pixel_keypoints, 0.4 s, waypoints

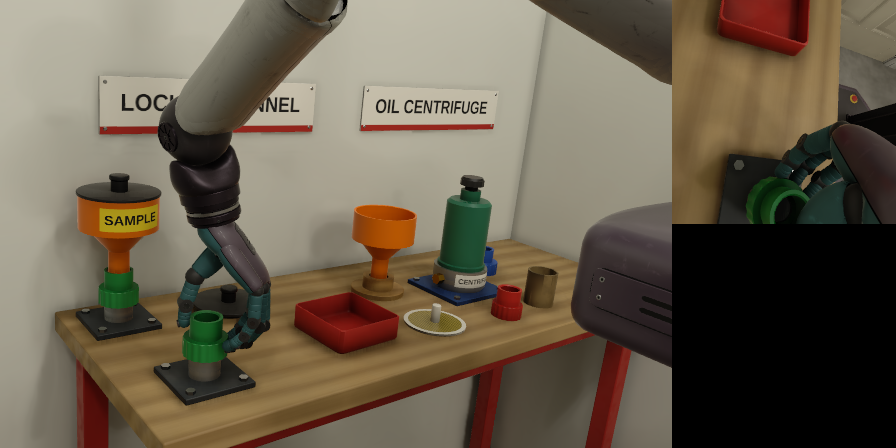R -150 121 814, -47 87 17, 86 41 30, 46, tips 15 18 124, 21 77 126, 4 80 126, -12 72 122, -27 73 109. Base. Camera 408, 9 -96 -26

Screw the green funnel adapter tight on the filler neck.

R418525488340630501405677492t499490500i500510500m500509499r500515500l500514500 B500500500
